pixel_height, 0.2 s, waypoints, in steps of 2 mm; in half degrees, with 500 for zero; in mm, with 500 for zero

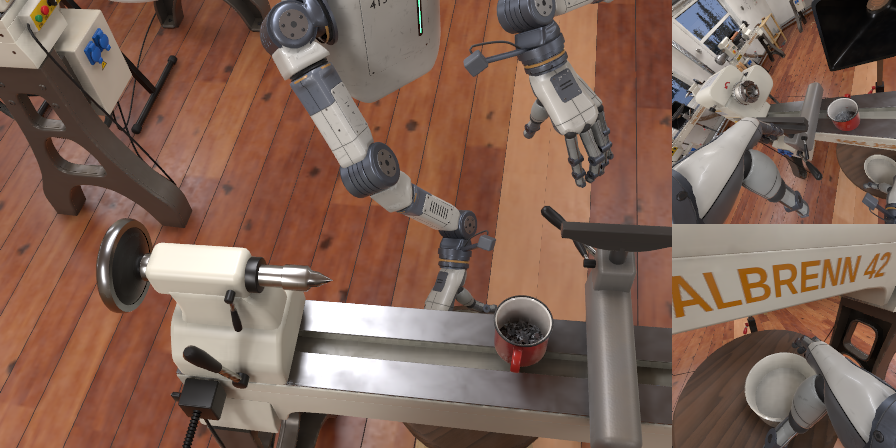R 75 1283 660, 37 75 -55, -78 -7 -62, 96, tips 14 -35 108, 21 128 109, 4 127 111, -13 126 108, -30 121 88. L 212 835 721, 0 100 0, -53 0 85, 96, tips 15 12 123, 21 -106 124, 4 -106 125, -13 -107 122, -28 -104 102. Camera 2007, -11 79 60, 99 14 0

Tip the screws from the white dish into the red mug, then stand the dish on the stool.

R463332366t501502501i500499501m500500500r500500500l500501498 L555153586
